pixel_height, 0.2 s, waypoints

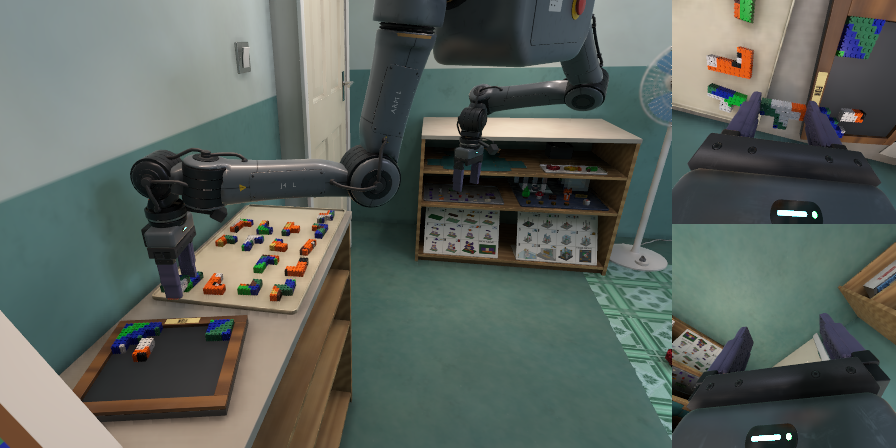R 419 451 1326, 0 100 0, -72 0 -69, 94. L -299 409 677, 0 100 1, -5 1 -100, 61. Base. Camera 481, -1 40 91, 100 2 0

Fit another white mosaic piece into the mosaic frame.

R465183029 L169298067499494500489 B500500500
